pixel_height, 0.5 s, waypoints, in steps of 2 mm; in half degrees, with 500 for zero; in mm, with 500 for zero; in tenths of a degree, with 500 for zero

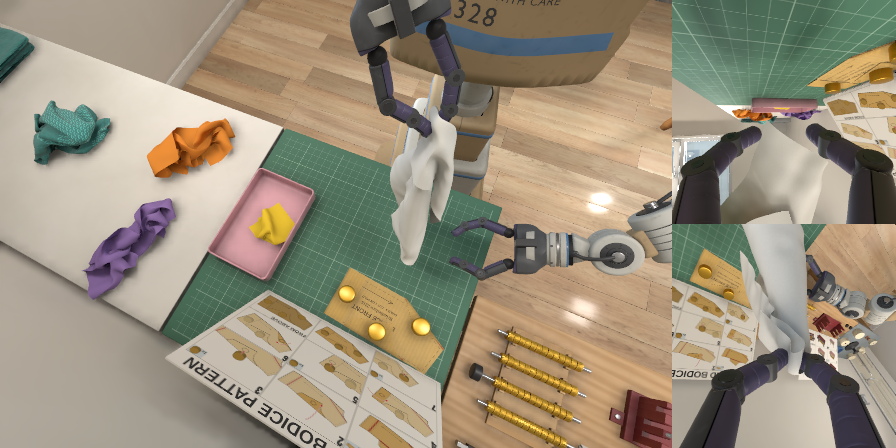R 83 312 235, 35 81 -47, 94 -29 19, 0, tips 0 -3 146, 0 11 149. L 200 629 174, -88 45 18, -19 1 -98, 42, tips 0 29 146, 0 -29 146. Base. Camera 1522, -7 94 34, 100 7 0

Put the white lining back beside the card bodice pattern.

R424122605500500500500t500522487i500463477 L415235431503543509492t500497501i500504501 B500500500
